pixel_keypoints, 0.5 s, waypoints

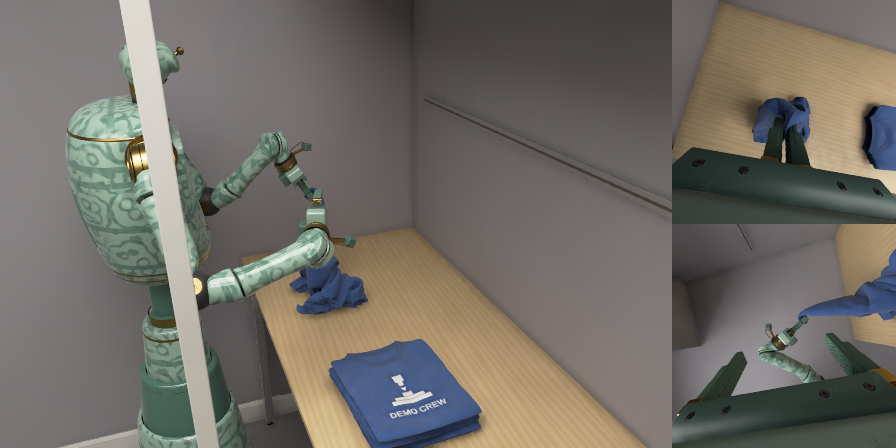R -43 -26 1645, 4 -41 91, 4 91 41, 110. L -83 -90 1969, 51 72 47, 30 37 -88, 6. Base. Camera 1072, -4 -91 -41

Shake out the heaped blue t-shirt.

R480512500 L450364477478405475475400480 B500500500
